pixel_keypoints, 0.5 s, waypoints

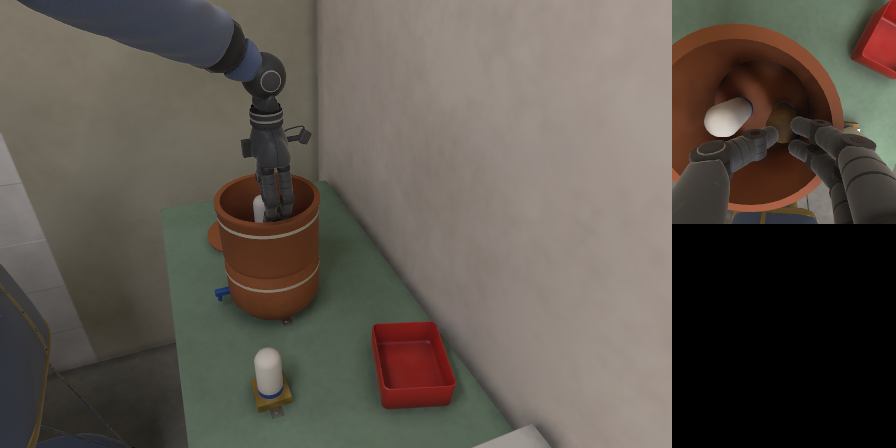R -128 -32 923, -2 83 55, 40 51 -76, 13, tips 0 -19 177, 15 17 178, -15 17 179. Base. Camera 761, 1 -83 -56

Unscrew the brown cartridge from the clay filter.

R433394501424469502449482501t500480498i500517500m500518499 B500500500
